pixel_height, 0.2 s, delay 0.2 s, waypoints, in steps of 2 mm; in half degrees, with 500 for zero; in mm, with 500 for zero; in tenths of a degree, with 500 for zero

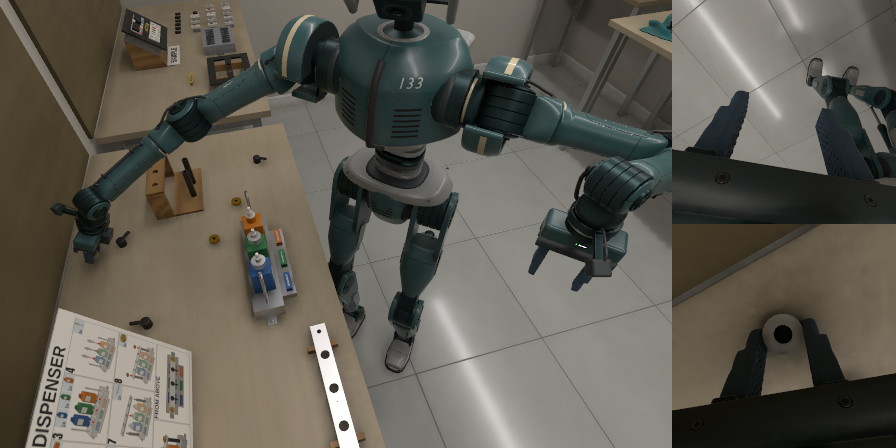R -674 847 666, -42 91 0, -1 -1 100, 32. L 366 578 396, 0 100 1, -87 -1 49, 60. Base. Camera 1687, -1 74 67, 100 2 0

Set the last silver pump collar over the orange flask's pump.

R097245444499500499498 L555274554500501500500 B500500500
